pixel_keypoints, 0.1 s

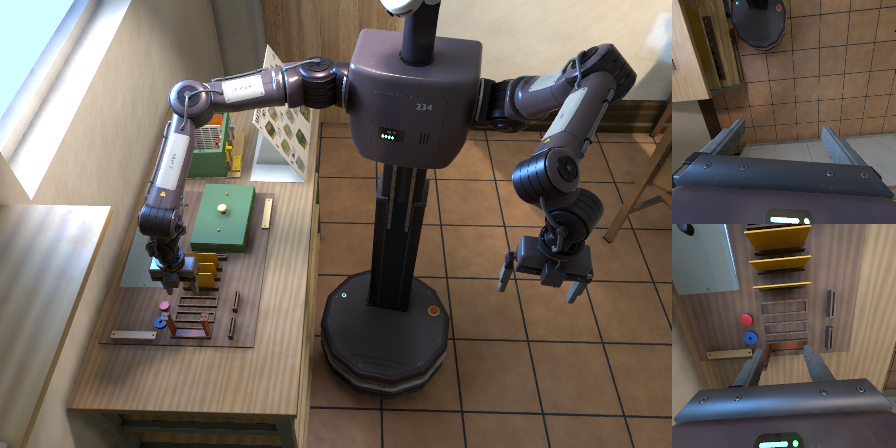R -402 173 1475, 0 63 77, 100 1 -2, 56. L 362 118 1014, 1 63 78, 98 16 -14, 110. Base. Camera 2266, -1 -63 -77

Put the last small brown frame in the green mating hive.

R335572487332611487360612487 L718537500 B500500500
